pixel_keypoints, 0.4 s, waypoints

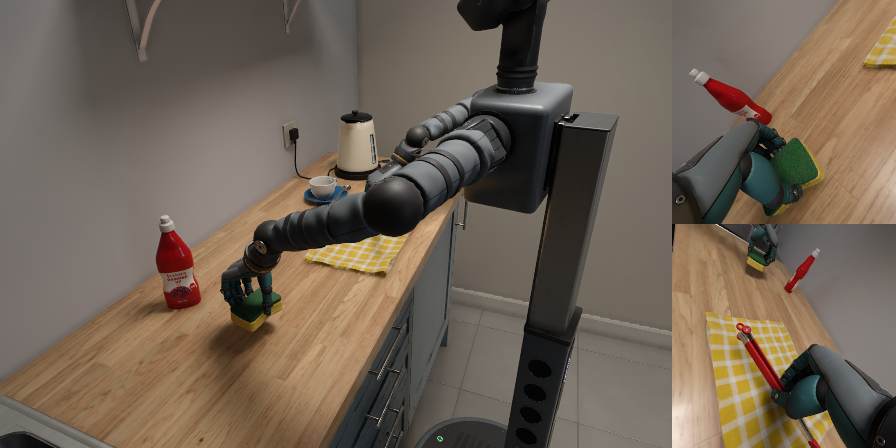R 128 -37 1291, 0 90 44, -94 15 -31, 3, tips 19 37 124, 16 57 125, 4 53 123, -12 57 120, -28 54 109. L -166 161 961, 4 89 45, 71 29 -64, 45, tips 16 -11 125, 21 -72 126, 4 -70 126, -12 -67 122, -28 -66 110. Camera 639, -4 -89 -45

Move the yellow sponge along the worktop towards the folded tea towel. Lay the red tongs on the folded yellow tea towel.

R531440450532503450528504453t499528487i504479491m501496499r500501500l500500500 L420529545435608548421594537t499492500i500503500m500502500r499502500l501500500
